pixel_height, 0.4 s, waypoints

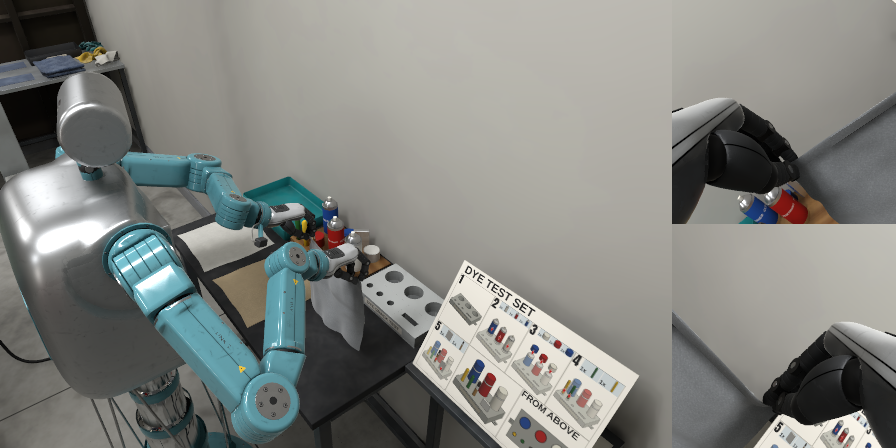R 6 767 879, 30 93 23, 75 -38 54, 0, tips 9 46 123, 21 44 123, 4 58 124. L -113 766 1043, 30 93 22, -75 37 -54, 0, tips 16 -51 123, 21 -65 125, 4 -64 124. Base. Camera 1038, -2 57 82, 100 4 0

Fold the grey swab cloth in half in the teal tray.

R342256293502501496500t510529484i497482490m501493496 L296218294503500496500t500496499i499504499m500500500
